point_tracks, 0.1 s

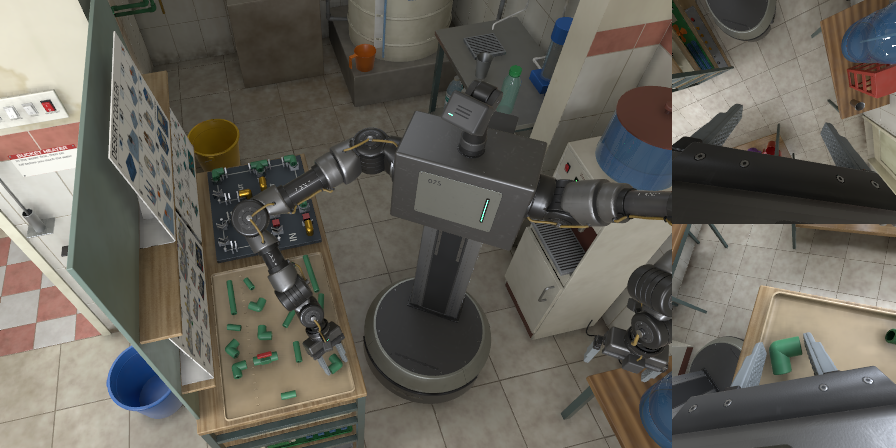R -2 417 1569, 36 83 43, -78 52 -35, 53. L 621 314 1167, 3 59 81, 92 29 -25, 110. Camera 1549, -3 -59 -81
0: (319.6, 333.2, 1.517)
1: (344.0, 355.6, 1.581)
2: (324.8, 370.6, 1.556)
10: (639.1, 343.2, 1.070)
11: (647.1, 375.6, 1.151)
12: (585.0, 354.6, 1.183)

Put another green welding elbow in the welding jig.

0: (319.8, 334.2, 1.523)
1: (344.1, 356.5, 1.587)
2: (324.9, 371.5, 1.562)
10: (639.2, 343.3, 1.070)
11: (647.1, 375.6, 1.151)
12: (585.1, 354.7, 1.184)
